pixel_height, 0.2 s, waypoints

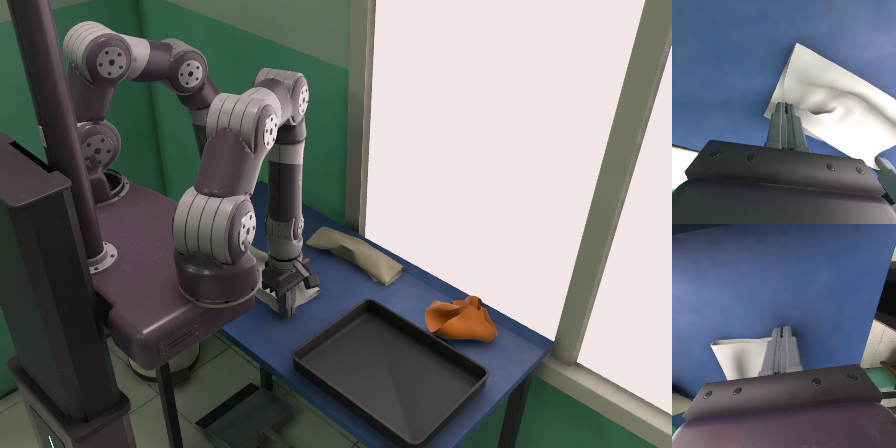R -92 1021 1132, -1 100 0, -64 -1 -77, 2. L -236 1015 1305, 3 100 -2, 88 -3 -47, 2. Base. Camera 1041, 1 58 82, 100 -1 0

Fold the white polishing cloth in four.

R286308020500500500504 L229254030500500500503 B500500500
